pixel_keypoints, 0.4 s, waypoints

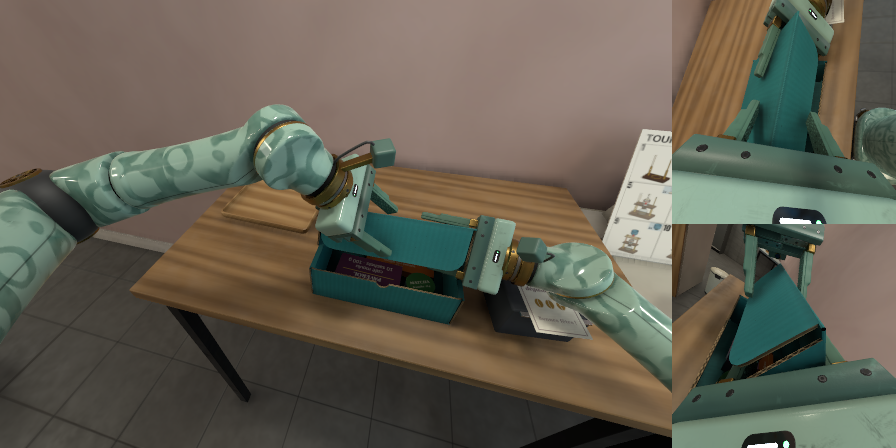R 149 24 455, -89 -23 38, 24 -97 -3, 64. L 79 7 428, 67 44 59, -22 88 -41, 66. Base. Head 14 42. Camera 456, 0 -74 -67

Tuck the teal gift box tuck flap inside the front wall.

R665550502580555500592487502 L498444514544539511552472506 B500500500 E500500
